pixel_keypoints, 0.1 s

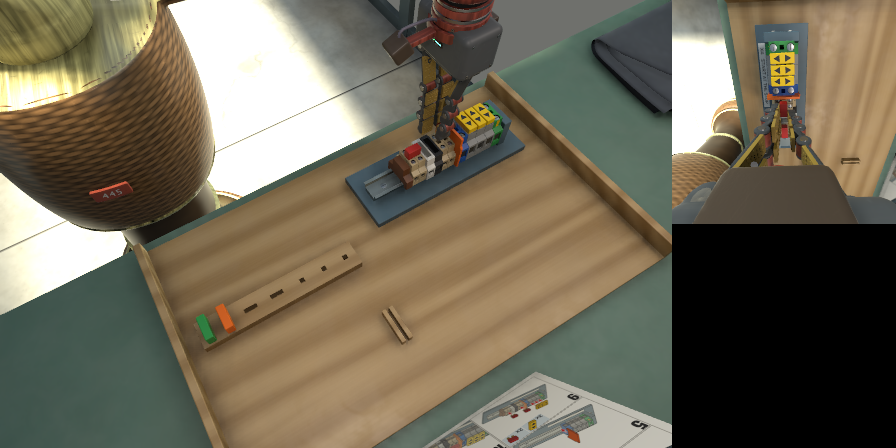R 145 -143 677, 5 49 87, 51 74 -45, 10. Camera 644, -5 -50 -87

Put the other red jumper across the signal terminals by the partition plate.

R614250504596344500605357507
